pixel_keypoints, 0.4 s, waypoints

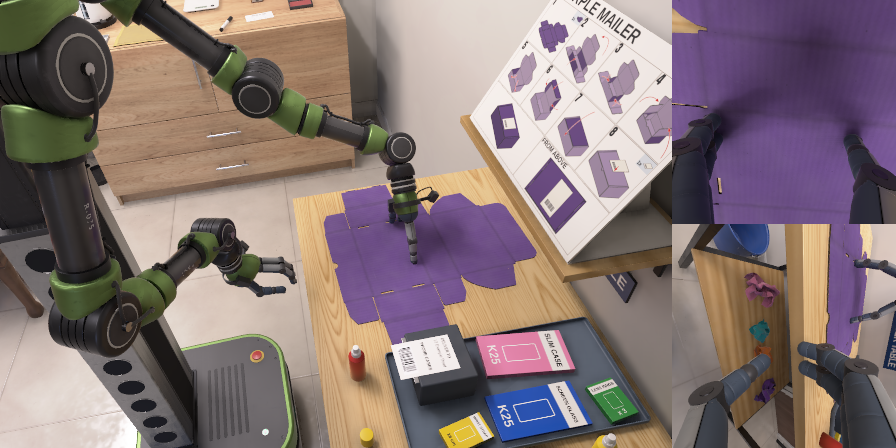R -123 142 1239, 80 32 51, 57 -68 -46, 29, tips 0 -24 146, 12 23 146, -12 23 146. L 174 34 1303, 8 72 69, 20 66 -72, 126, tips 0 76 145, 12 -75 146, -12 -75 146. Base. Camera 945, -8 -73 -68

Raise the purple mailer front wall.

R406566500443597502455575499t500500500i500500500m500500500 L561471505568552507553496502t500498501i500504502m500504502 B500500500
